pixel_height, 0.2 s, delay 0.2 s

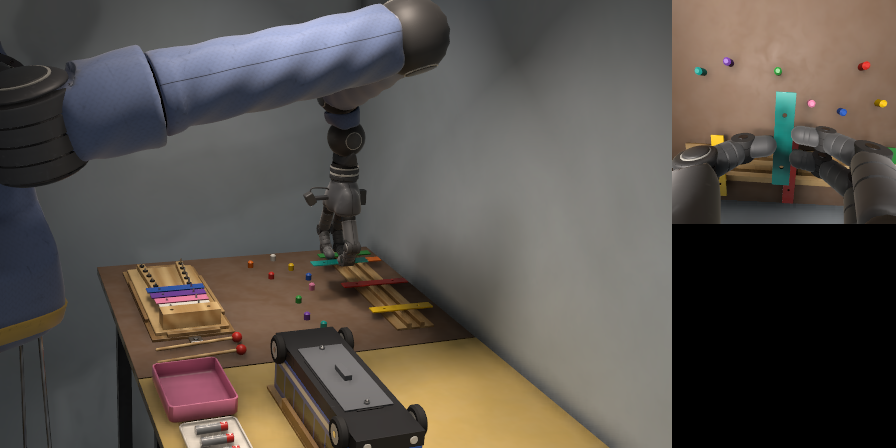R 44 640 1740, 1 100 -1, -35 2 94, 15, tips 0 -20 159, 15 17 160, -15 17 160. Base. Camera 719, 2 31 95, 100 -6 0

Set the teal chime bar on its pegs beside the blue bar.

R278258079497499500485t500510495i500492497m500492497 B500500500
